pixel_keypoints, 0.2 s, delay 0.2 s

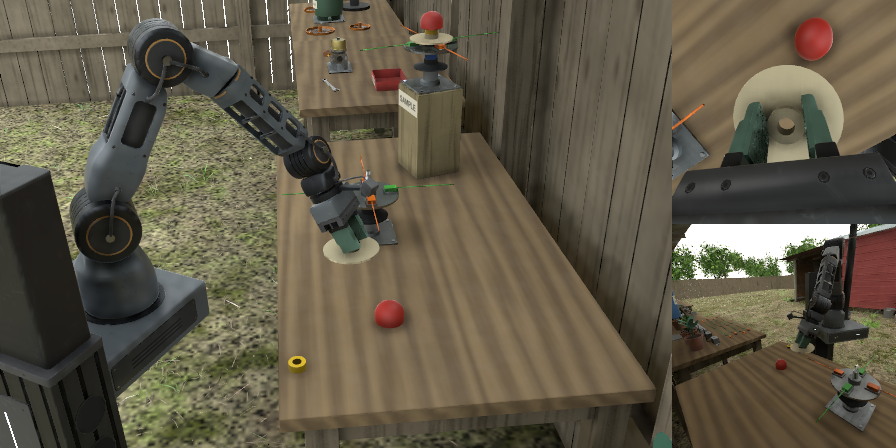R 35 31 1428, 47 84 26, -36 45 -82, 35. Base. Camera 848, -4 -88 -48

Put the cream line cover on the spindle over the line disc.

R496393532525461529524468549
